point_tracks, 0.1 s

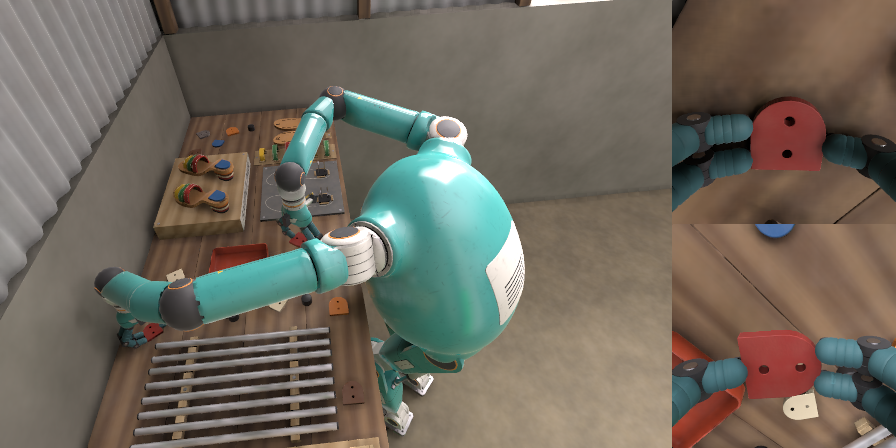R -101 52 1143, 5 71 70, 81 38 -45, 40, tips 0 -31 129, 12 26 130, -12 26 130. L -495 296 1088, 7 69 72, 75 -51 42, 41, tips 0 32 130, 12 -26 129, -12 -27 129. Base. Camera 956, -4 -71 -71
0: (294.6, 210.2, 1.059)
1: (291.7, 236.9, 1.157)
2: (307.8, 245.4, 1.130)
3: (0.000, -0.031, 0.129)
4: (0.012, 0.026, 0.130)
5: (-0.012, 0.026, 0.130)
10: (133.1, 308.5, 1.002)
11: (162.6, 325.5, 1.101)
12: (141.4, 339.5, 1.075)
13: (0.000, 0.032, 0.130)
14: (0.012, -0.026, 0.129)
15: (-0.012, -0.027, 0.129)
base: (0.000, 0.000, 0.000)

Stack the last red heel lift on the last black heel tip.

0: (294.3, 210.2, 1.059)
1: (293.4, 237.9, 1.153)
2: (305.6, 244.3, 1.133)
3: (0.000, -0.024, 0.127)
4: (0.012, 0.018, 0.127)
5: (-0.012, 0.018, 0.127)
10: (134.6, 309.5, 1.007)
11: (161.7, 328.1, 1.102)
12: (146.2, 338.4, 1.083)
13: (0.000, 0.024, 0.127)
14: (0.012, -0.020, 0.128)
15: (-0.012, -0.020, 0.128)
